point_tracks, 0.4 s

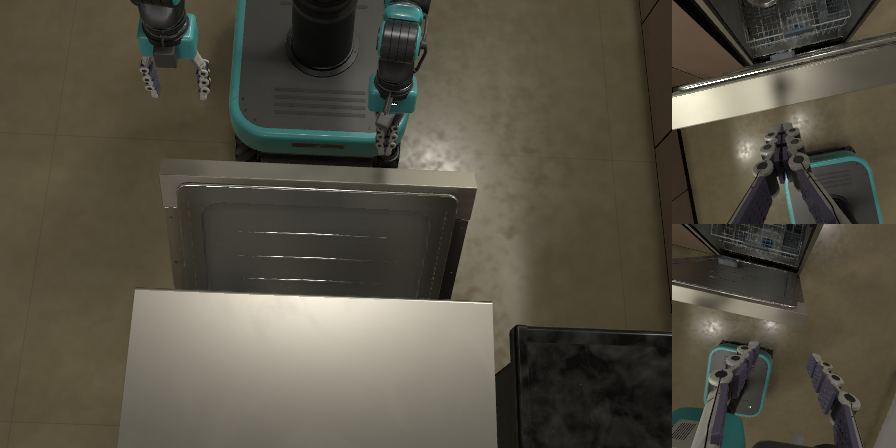R -259 -225 1409, -5 44 90, -100 -4 -3, 65. L 93 -150 1628, -5 60 80, -100 -4 -3, 0. Camera 2239, 4 -34 -94
0: (168.5, 40.9, 1.301)
1: (203.7, 87.9, 1.410)
2: (152.0, 85.4, 1.408)
10: (390.3, 98.9, 1.532)
11: (378.9, 144.0, 1.627)
12: (389.4, 144.4, 1.628)

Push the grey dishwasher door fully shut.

0: (172.3, 69.6, 1.339)
1: (185.1, 126.4, 1.431)
2: (172.5, 125.8, 1.430)
10: (383.9, 122.0, 1.550)
11: (373.1, 170.4, 1.637)
12: (383.5, 170.9, 1.637)
